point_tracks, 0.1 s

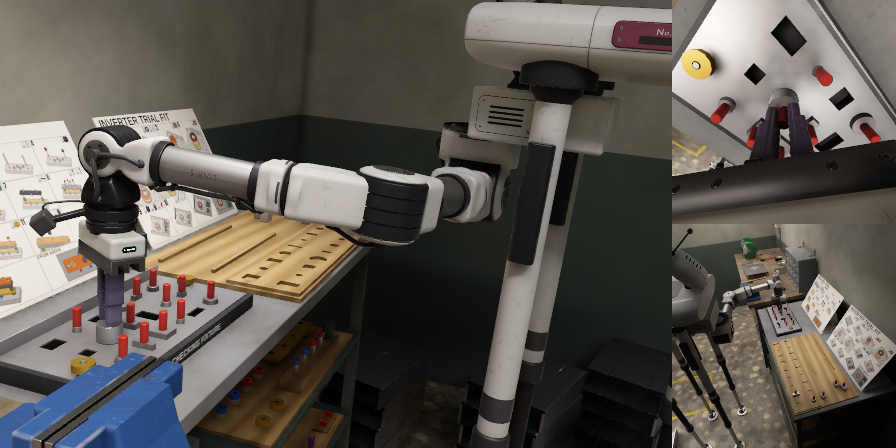R -311 122 899, -9 97 24, -66 -24 71, 11. Camera 1294, 9 -96 -25
0: (110.2, 227.4, 0.870)
1: (114.1, 315.4, 0.888)
2: (104.7, 307.7, 0.910)

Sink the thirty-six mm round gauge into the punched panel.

0: (110.1, 231.1, 0.871)
1: (112.4, 317.4, 0.893)
2: (106.3, 312.3, 0.908)
